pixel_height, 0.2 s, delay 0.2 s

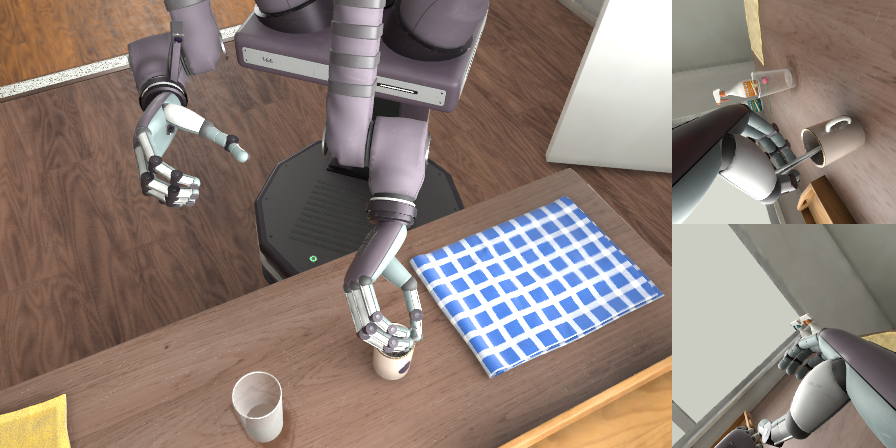R -151 537 520, 78 14 -61, -58 -19 -79, 71, tips 14 -1 140, 21 84 141, 4 85 140, -12 85 136, -27 88 120. L 92 698 371, 47 55 -69, 87 -13 48, 8, tips 16 -30 139, 21 -53 141, 4 -52 141, -12 -50 136, -27 -51 121. Camera 807, 0 78 63, 100 0 0

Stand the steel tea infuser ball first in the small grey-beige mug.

R214167270500500500501t500500500i500500500m500500500r500500500l500500500 L394313128500500500542t499521500i500479500m500479500r500475500l499473500
